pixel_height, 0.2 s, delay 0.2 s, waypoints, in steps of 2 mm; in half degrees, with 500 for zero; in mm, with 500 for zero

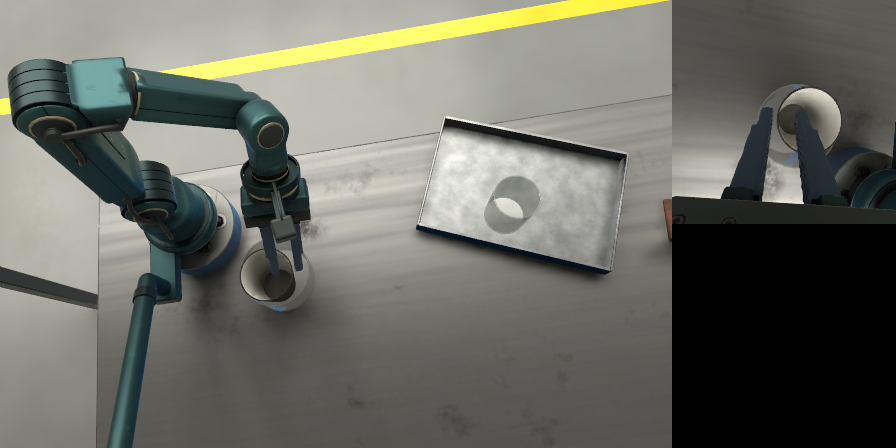R -138 689 154, -5 89 -45, -98 -13 -15, 21. Camera 1678, -9 95 29, 100 10 0

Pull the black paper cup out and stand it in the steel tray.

R289268480500500500499
